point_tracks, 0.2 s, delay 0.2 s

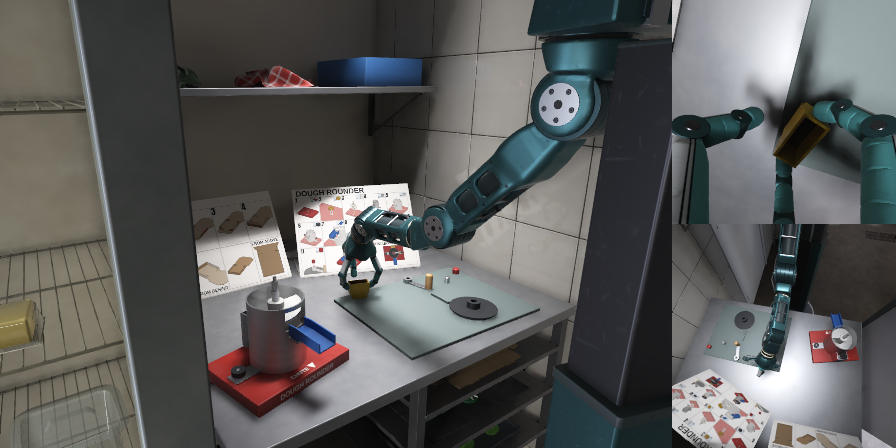R 62 164 1333, -4 88 48, 24 47 -85, 57, tips 0 -31 150, 35 20 152, -35 20 152. Base. Camera 601, -1 -96 -29
0: (358.6, 244.0, 1.276)
1: (352.4, 271.4, 1.366)
2: (359.7, 286.7, 1.300)
3: (0.000, -0.031, 0.150)
4: (0.035, 0.020, 0.152)
5: (-0.035, 0.020, 0.152)
base: (0.000, 0.000, 0.000)

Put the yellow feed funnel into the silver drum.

0: (347.3, 230.9, 1.238)
1: (340.8, 261.6, 1.321)
2: (347.9, 273.6, 1.269)
4: (0.022, 0.013, 0.149)
5: (-0.022, 0.013, 0.148)
